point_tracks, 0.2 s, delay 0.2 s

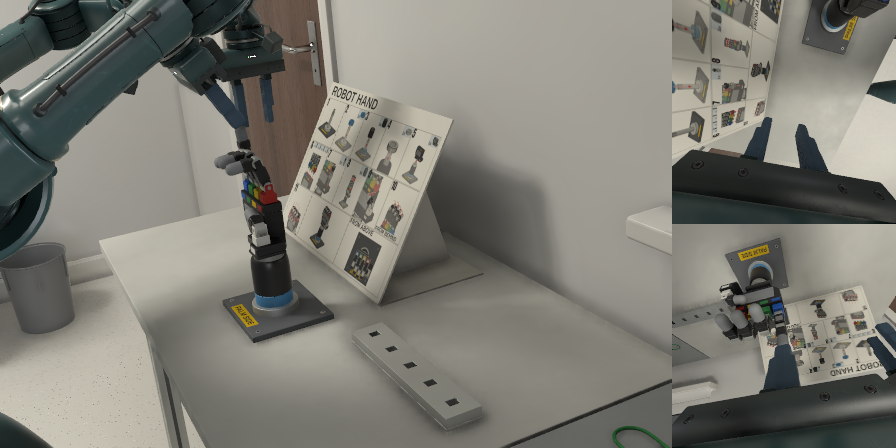R -147 -154 1183, 54 68 49, -41 -30 86, 0. L -137 -183 1395, 11 93 36, -90 24 -35, 34. Base. Camera 567, -10 -93 -36
0: (181.1, 52.4, 1.124)
1: (235.6, 118.5, 1.174)
2: (231.4, 116.0, 1.191)
10: (245.1, 45.8, 1.352)
11: (240.4, 119.3, 1.385)
12: (270.0, 113.2, 1.404)
base: (0.000, 0.000, 0.000)

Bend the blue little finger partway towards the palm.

0: (157.5, 74.2, 1.119)
1: (212.9, 139.9, 1.169)
2: (209.0, 137.1, 1.187)
10: (245.3, 45.9, 1.352)
11: (240.5, 119.4, 1.386)
12: (270.2, 113.4, 1.405)
